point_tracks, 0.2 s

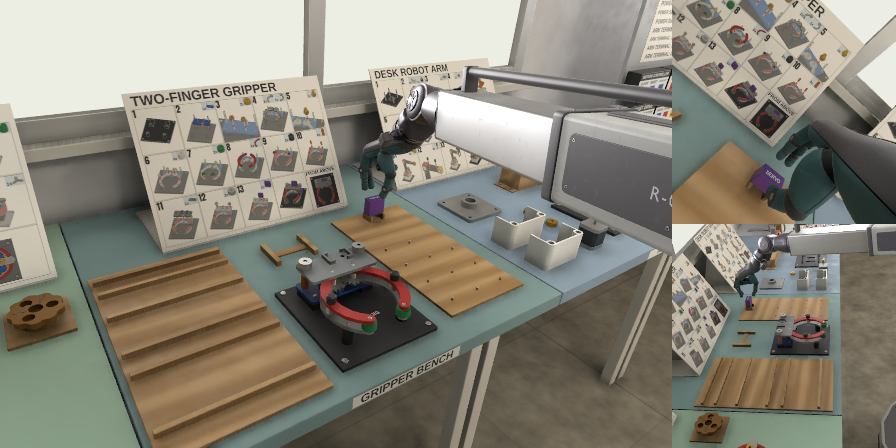R 83 -76 1063, -5 88 48, -57 -42 71, 34, tips 15 23 122, 24 72 123, 6 72 123, -9 31 78, -18 32 71. Base. Camera 510, 5 -88 -48
0: (379.8, 132.0, 1.006)
1: (382.8, 191.8, 1.044)
2: (366.8, 182.4, 1.083)
3: (0.015, 0.023, 0.122)
4: (0.024, 0.072, 0.123)
5: (0.006, 0.072, 0.123)
6: (-0.009, 0.031, 0.078)
7: (-0.018, 0.032, 0.071)
base: (0.000, 0.000, 0.000)

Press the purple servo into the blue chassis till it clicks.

0: (379.4, 137.1, 1.011)
1: (382.2, 196.4, 1.048)
2: (366.5, 186.8, 1.087)
3: (0.015, 0.023, 0.123)
5: (0.006, 0.073, 0.123)
6: (-0.008, 0.031, 0.078)
